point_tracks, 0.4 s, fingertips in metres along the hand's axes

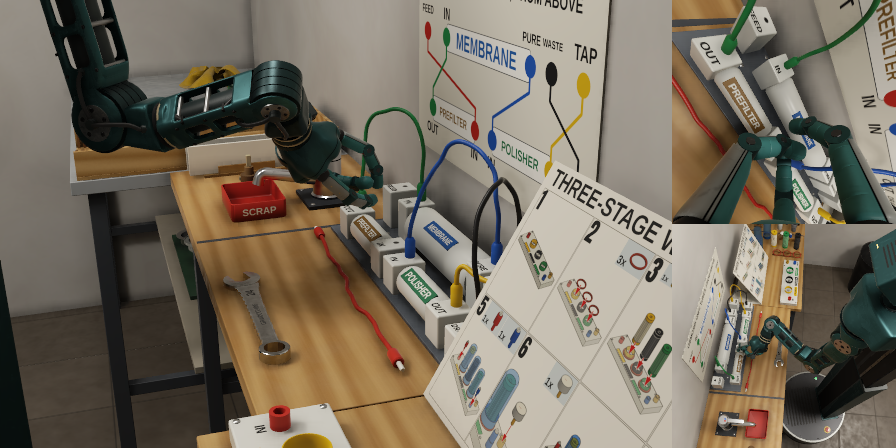R 47 -51 1335, 73 49 48, 61 -15 -78, 17, tips 0 18 129, 14 8 152, -14 8 152. Base. Camera 538, -3 -94 -34
0: (307.1, 146.8, 1.277)
1: (359.0, 191.4, 1.349)
2: (374.6, 187.1, 1.320)
3 thumb: (0.000, 0.018, 0.129)
4 index: (0.014, 0.008, 0.152)
5 middle: (-0.014, 0.008, 0.152)
base: (0.000, 0.000, 0.000)

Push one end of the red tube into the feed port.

0: (308.5, 150.5, 1.289)
1: (348.1, 201.6, 1.367)
2: (360.8, 206.5, 1.337)
3 thumb: (0.000, 0.017, 0.131)
4 index: (0.013, 0.008, 0.152)
